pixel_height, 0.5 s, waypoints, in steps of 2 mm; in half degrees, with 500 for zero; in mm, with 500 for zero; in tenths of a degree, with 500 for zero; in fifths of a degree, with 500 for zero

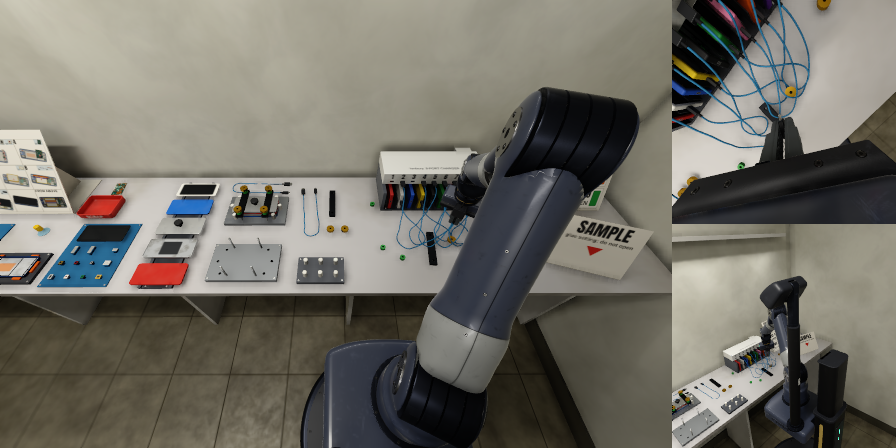R 362 618 497, 13 98 13, 84 -3 -54, 6. Base. Head 0 52. Camera 1541, 0 79 61, 100 0 0

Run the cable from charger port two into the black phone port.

R445203442493434505494 B500500500 E499499
